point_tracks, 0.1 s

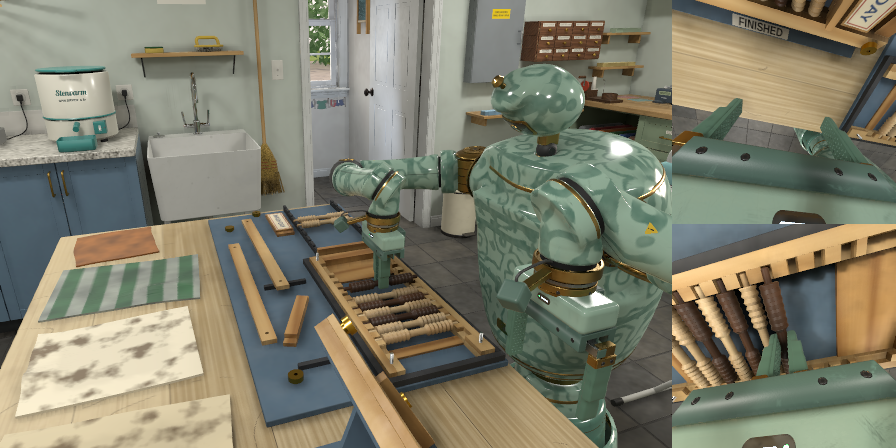R 95 119 1037, 1 93 37, -33 -34 88, 11. L 250 177 581, 1 93 37, -33 -35 88, 110. Base. Camera 1420, -1 -93 -37
0: (381.6, 226.6, 0.992)
1: (383.4, 282.8, 1.023)
2: (377.3, 276.2, 1.050)
10: (562.6, 282.8, 0.537)
11: (511.4, 341.8, 0.639)
12: (589.7, 410.0, 0.524)
base: (0.000, 0.000, 0.000)

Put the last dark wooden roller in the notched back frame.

0: (379.8, 227.2, 0.991)
1: (382.5, 281.8, 1.028)
2: (378.6, 277.5, 1.046)
10: (562.6, 282.7, 0.537)
11: (511.4, 341.7, 0.639)
12: (589.7, 409.8, 0.524)
